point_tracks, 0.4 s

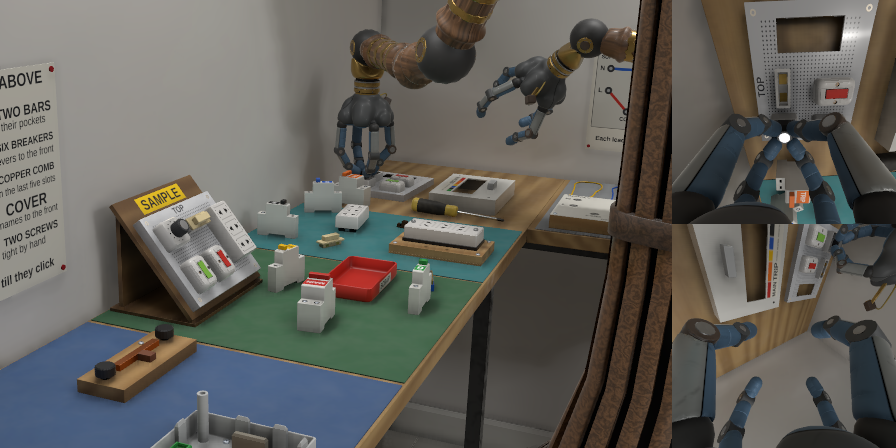R 390 -250 2122, -51 50 70, -19 -86 47, 109, tips 0 -64 179, 64 0 179, 0 65 179, -64 0 179. L 66 -127 2138, -3 96 28, 96 -6 29, 17, tips 0 19 175, 18 0 174, 0 -18 174, -19 0 174. Camera 526, 3 -96 -28
0: (537.6, 84.0, 2.037)
1: (511.0, 138.0, 2.091)
2: (495.7, 93.3, 2.152)
3: (0.000, -0.064, 0.179)
4: (0.064, 0.000, 0.179)
5: (0.000, 0.065, 0.179)
6: (-0.064, 0.000, 0.179)
10: (364.9, 118.0, 2.104)
11: (370.7, 168.5, 2.144)
12: (355.5, 169.2, 2.133)
13: (0.000, 0.019, 0.175)
14: (0.018, 0.000, 0.174)
15: (0.000, -0.018, 0.174)
16: (-0.019, 0.000, 0.174)

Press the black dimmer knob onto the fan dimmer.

0: (536.8, 84.0, 2.039)
1: (510.4, 138.0, 2.093)
2: (495.0, 93.3, 2.154)
3: (0.000, -0.065, 0.179)
4: (0.065, 0.000, 0.179)
6: (-0.065, 0.000, 0.179)
10: (365.3, 115.8, 2.103)
11: (371.3, 166.4, 2.142)
12: (355.8, 167.1, 2.131)
13: (0.000, 0.020, 0.175)
14: (0.018, 0.000, 0.175)
15: (0.000, -0.018, 0.175)
16: (-0.019, 0.000, 0.175)
